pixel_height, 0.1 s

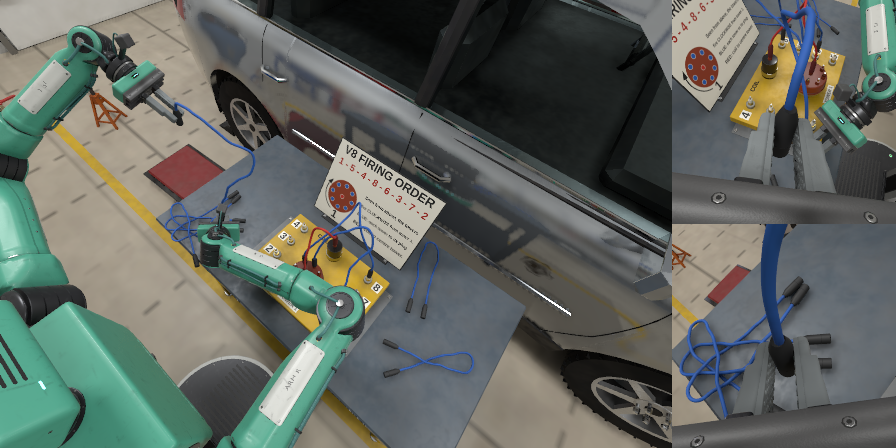R -315 832 521, -21 55 81, 98 15 15, 15. L -372 521 631, 75 57 -34, -45 5 -89, 15. Base. Camera 1023, 5 85 53, 100 -6 0

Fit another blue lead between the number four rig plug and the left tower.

R228221200499511498485 L193127462498504497485 B500500500
